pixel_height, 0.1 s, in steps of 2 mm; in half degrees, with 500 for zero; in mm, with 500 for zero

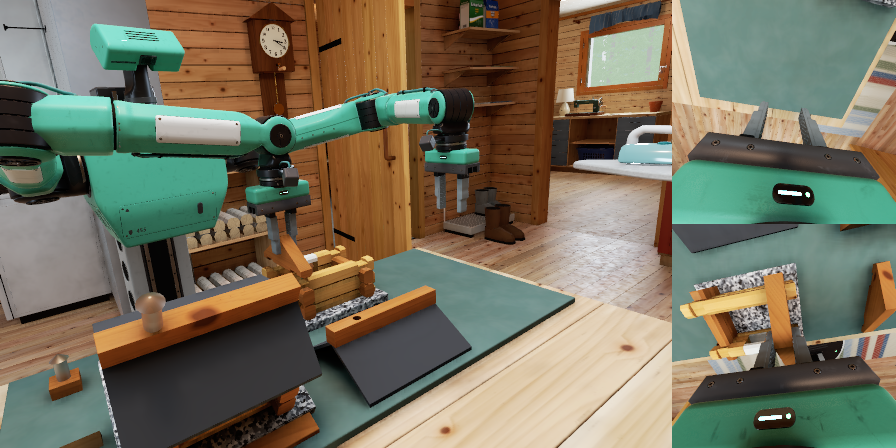R -118 234 748, 0 100 0, -83 0 -56, 23. L 238 208 874, 0 100 0, -57 0 82, 46. Camera 1151, -2 26 97, 100 8 0

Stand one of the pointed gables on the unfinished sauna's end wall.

R284251451500500500477 L450204471500500500500
